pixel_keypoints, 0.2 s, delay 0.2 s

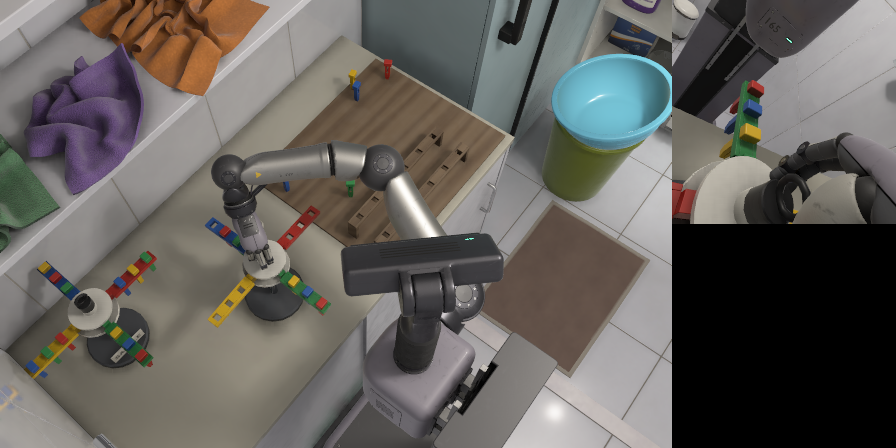R -155 58 1423, 4 46 89, 34 83 -45, 37, tips 12 14 104, 20 64 105, 6 64 105, -8 34 55. Base. Camera 2282, -4 -47 -88

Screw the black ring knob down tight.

R418500500414538493438542507t500501500i500500500m500500500r500500501
